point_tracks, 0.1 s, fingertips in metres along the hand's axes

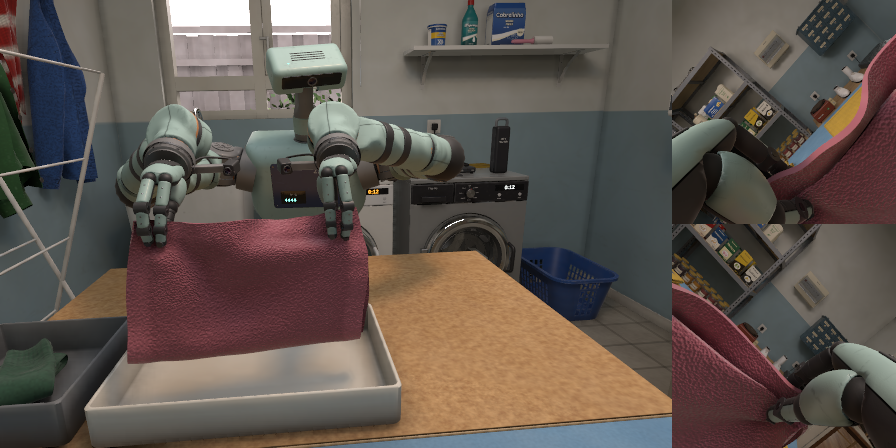R -201 18 482, 6 97 -23, 7 -23 -97, 4, tips 12 41 104, 16 56 106, 3 60 104. L 1 8 499, 7 97 -23, -7 24 97, 2, tips 13 -23 104, 18 -39 104, 2 -37 105. Base. Camera 1161, -2 -97 -25
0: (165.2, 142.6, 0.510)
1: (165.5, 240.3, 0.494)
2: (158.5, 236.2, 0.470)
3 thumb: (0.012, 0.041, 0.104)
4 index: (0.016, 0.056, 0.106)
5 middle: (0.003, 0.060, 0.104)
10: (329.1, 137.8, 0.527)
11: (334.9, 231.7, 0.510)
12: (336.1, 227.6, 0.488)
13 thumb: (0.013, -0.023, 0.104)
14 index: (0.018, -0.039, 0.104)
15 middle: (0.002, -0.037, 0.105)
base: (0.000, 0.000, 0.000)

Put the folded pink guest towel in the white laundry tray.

0: (165.8, 146.1, 0.511)
1: (164.9, 243.3, 0.492)
2: (159.0, 239.9, 0.473)
3 thumb: (0.016, 0.064, 0.094)
4 index: (0.017, 0.036, 0.100)
5 middle: (0.004, 0.058, 0.104)
10: (329.7, 141.2, 0.527)
11: (335.3, 235.0, 0.507)
12: (336.3, 231.3, 0.488)
13 thumb: (0.015, -0.043, 0.098)
14 index: (0.015, -0.025, 0.097)
15 middle: (0.004, -0.032, 0.101)
